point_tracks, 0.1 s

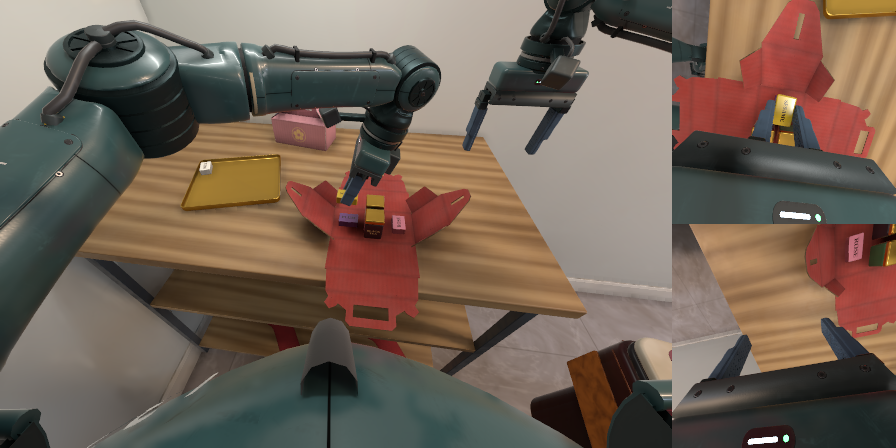R 294 -143 435, 1 69 72, -99 -9 10, 98. L 25 -59 466, -34 61 71, 15 -71 68, 26. Base. Head -1 46. Camera 1177, 0 -69 -72
0: (539.5, 65.4, 0.349)
1: (534.7, 145.2, 0.430)
2: (464.8, 141.2, 0.441)
10: (376.8, 137.7, 0.380)
11: (349.3, 184.7, 0.481)
12: (346.5, 199.6, 0.450)
base: (0.000, 0.000, 0.000)
head: (-0.019, 0.805)

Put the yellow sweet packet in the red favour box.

0: (539.4, 65.4, 0.349)
1: (534.6, 145.2, 0.430)
2: (464.7, 141.2, 0.441)
10: (376.2, 156.3, 0.402)
11: (349.8, 198.0, 0.502)
12: (347.9, 212.6, 0.472)
